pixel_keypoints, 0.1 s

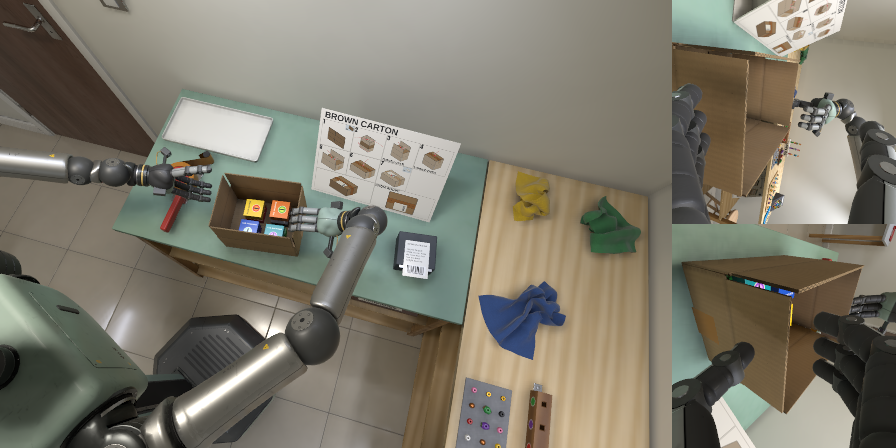R -95 1 1094, -79 3 62, -61 -24 -76, 50, tips 0 -35 145, 23 33 147, 0 33 147, -23 33 147. L -372 -120 1102, 96 8 29, 29 -34 -89, 126, tips 0 76 145, 23 -74 146, 0 -74 146, -23 -74 147. Base. Camera 1224, 0 -35 -94

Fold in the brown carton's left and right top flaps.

R493496501468501498452493504t500500500i500500500m500501500r500500500 L330427501376417501375451501t500500500i500500500m500500500r500500500 B500500500
